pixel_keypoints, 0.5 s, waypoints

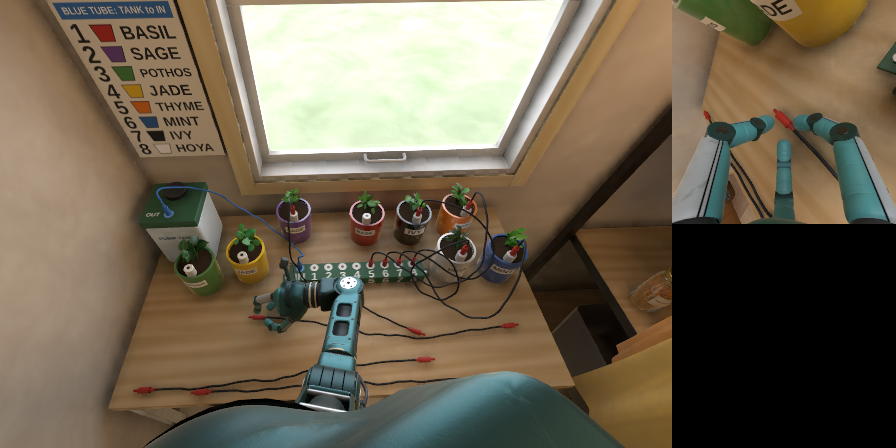R -180 228 839, -69 43 58, 72 45 53, 28, tips 0 -22 152, 19 11 153, -20 11 152. Base. Head -40 52. Camera 834, 0 -62 -78

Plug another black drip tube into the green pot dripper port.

R449614520413630516430639520t500500500i501500500m500500500 B500500500 E500500
